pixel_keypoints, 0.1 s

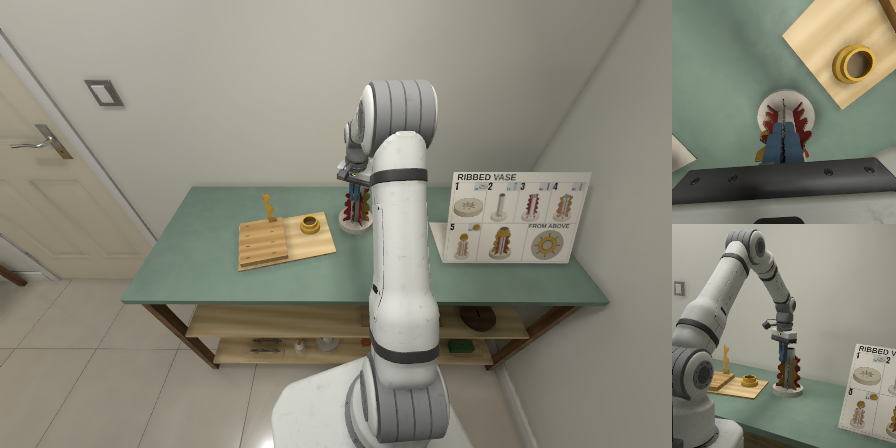R 60 -90 884, 0 70 72, -91 -29 28, 2. Camera 1525, 0 -70 -71

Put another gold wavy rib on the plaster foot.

R519415502519460504514458500
